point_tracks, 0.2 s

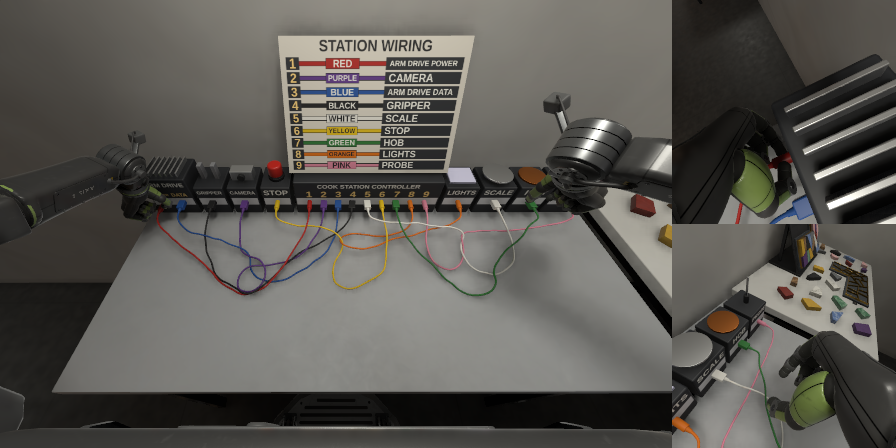R 419 -54 538, -3 32 95, 100 -6 5, 15, tips 15 25 124, 15 68 126, 6 43 74, -10 40 66, -21 39 60. L -477 -40 740, 30 37 88, 95 -21 -23, 0, tips 17 -36 106, 19 -57 107, 6 -45 63, -10 -43 56, -22 -42 51. Base. Head 0 51. Camera 1414, 0 -62 -78
0: (599.7, 165.5, 0.424)
1: (533.5, 196.9, 0.537)
2: (550.2, 195.9, 0.539)
3: (0.015, 0.025, 0.124)
4: (0.015, 0.068, 0.126)
5: (0.006, 0.043, 0.074)
6: (-0.010, 0.040, 0.066)
7: (-0.021, 0.039, 0.060)
10: (120.4, 187.8, 0.634)
11: (166.8, 207.7, 0.738)
12: (161.0, 209.4, 0.742)
13: (0.017, -0.036, 0.106)
14: (0.019, -0.057, 0.107)
15: (0.006, -0.045, 0.063)
16: (-0.010, -0.043, 0.056)
17: (-0.022, -0.042, 0.051)
base: (0.000, 0.000, 0.000)
head: (0.002, 0.897)

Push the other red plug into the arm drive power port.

0: (599.3, 165.4, 0.425)
1: (533.2, 196.9, 0.538)
2: (550.0, 195.8, 0.540)
3: (0.016, 0.025, 0.124)
5: (0.006, 0.043, 0.073)
6: (-0.010, 0.041, 0.065)
7: (-0.021, 0.039, 0.059)
10: (120.7, 187.1, 0.635)
11: (167.0, 207.0, 0.738)
12: (161.3, 208.7, 0.743)
13: (0.020, -0.050, 0.097)
14: (0.022, -0.042, 0.098)
15: (0.006, -0.044, 0.062)
16: (-0.010, -0.042, 0.056)
17: (-0.021, -0.042, 0.051)
